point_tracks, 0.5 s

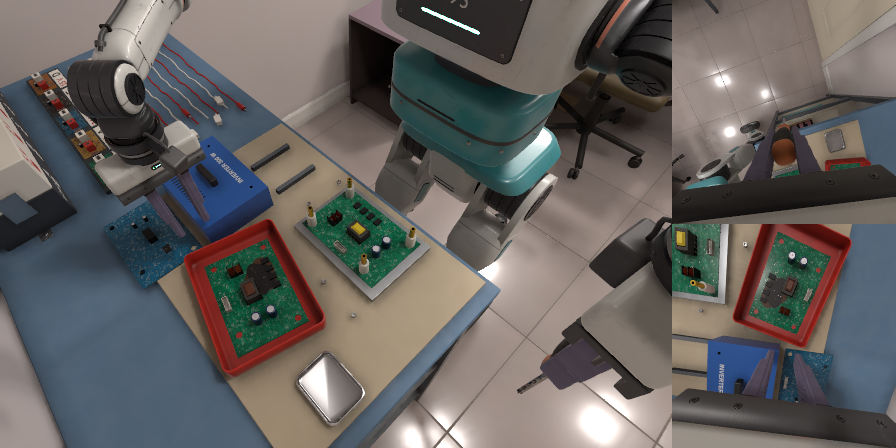R -247 -6 646, 5 57 82, -74 57 -35, 36. L 213 122 342, 5 57 82, -85 46 -26, 29. Base. Camera 614, -5 -57 -82
0: (158.6, 171.1, 0.548)
1: (203.2, 210.2, 0.656)
2: (174.2, 229.0, 0.636)
10: (660.1, 307.3, 0.243)
11: (554.2, 374.4, 0.335)
12: (591.5, 344.2, 0.348)
base: (0.000, 0.000, 0.000)

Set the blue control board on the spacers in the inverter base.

0: (107.0, 176.8, 0.592)
1: (156.4, 212.7, 0.700)
2: (127.8, 230.2, 0.680)
10: (659.7, 307.6, 0.243)
11: (565.3, 365.4, 0.339)
12: (580.6, 353.0, 0.345)
